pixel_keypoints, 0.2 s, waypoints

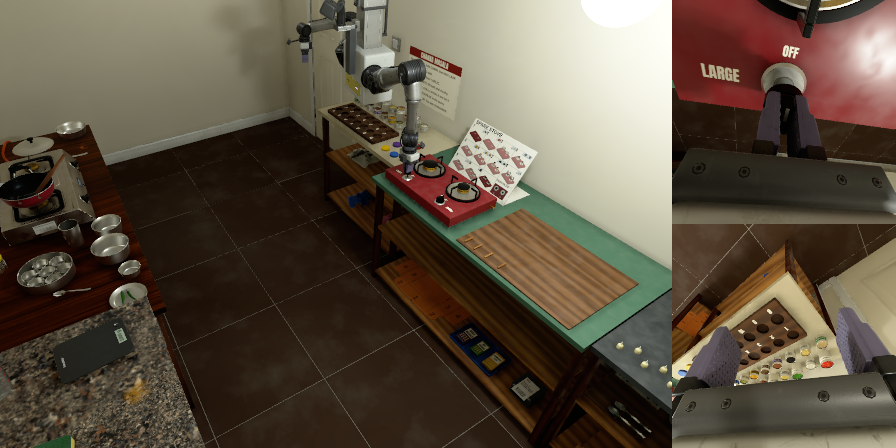R -198 -1069 2949, 1 78 63, -7 -63 78, 94. L 367 -282 2338, 3 77 64, 53 53 -66, 11. Base. Camera 2165, -1 -78 -63

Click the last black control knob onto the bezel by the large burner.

R468222500 L572390504571421507570419502 B500500500
